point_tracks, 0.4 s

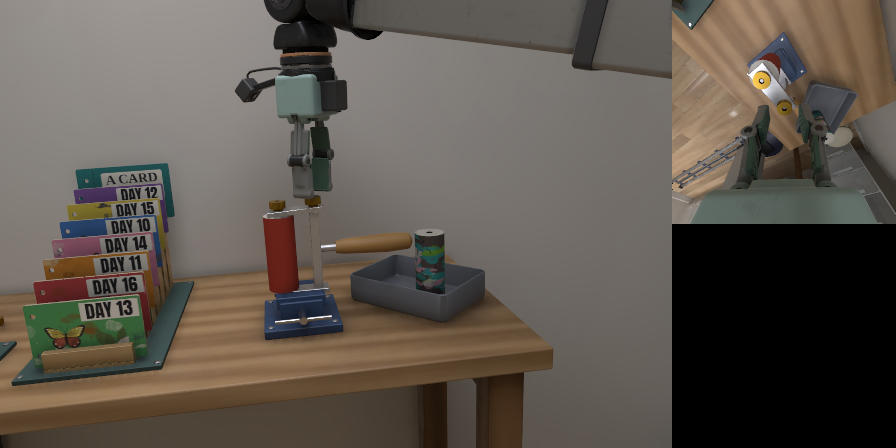R -30 -52 702, 4 97 25, 45 -24 86, 38. Camera 299, -6 -97 -24
0: (306.6, 86.1, 0.672)
1: (300.7, 186.4, 0.677)
2: (322.4, 178.4, 0.727)

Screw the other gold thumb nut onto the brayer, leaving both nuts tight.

0: (338.7, 51.7, 0.628)
1: (320.1, 157.9, 0.648)
2: (332.2, 147.3, 0.700)
